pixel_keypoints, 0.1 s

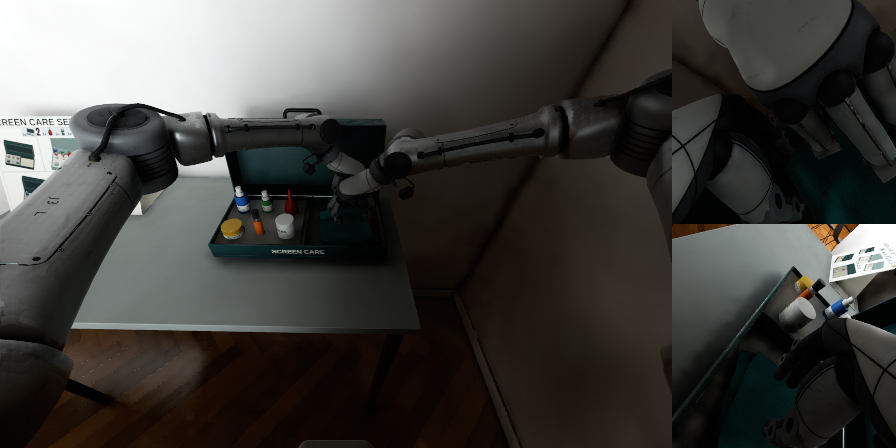R 41 -15 663, 1 64 77, -100 -2 3, 42, tips 14 22 134, 26 80 135, 7 80 135, -11 43 71. L 44 -75 728, 0 64 77, -100 -2 2, 42, tips 14 -21 134, 26 -80 135, 7 -79 135, -11 -44 71. Base. Head 0 42. Camera 523, 0 -74 -67

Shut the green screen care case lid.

R519418454531476456504473462t500499500i500500500m500501500r500499500 L512393451498449453523447458t500500500i500499500r500500500 B500500500 E500499
